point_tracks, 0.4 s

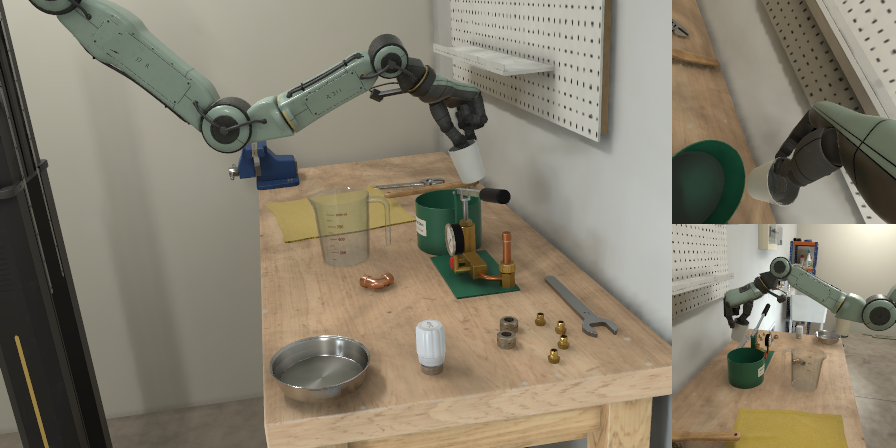R 278 -164 1444, 41 90 12, 76 -42 50, 0, tips 18 45 148, 23 61 149, 8 54 76, -14 51 67. Camera 564, -9 -94 -33
0: (446.3, 90.4, 1.430)
1: (465.8, 145.6, 1.439)
2: (472.1, 142.2, 1.449)
3: (0.018, 0.045, 0.148)
4: (0.023, 0.061, 0.149)
5: (0.008, 0.054, 0.076)
6: (-0.014, 0.051, 0.067)

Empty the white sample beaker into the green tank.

0: (446.4, 90.9, 1.428)
1: (466.1, 146.1, 1.438)
2: (472.5, 142.6, 1.448)
3: (0.022, 0.062, 0.142)
4: (0.025, 0.046, 0.143)
5: (0.008, 0.053, 0.076)
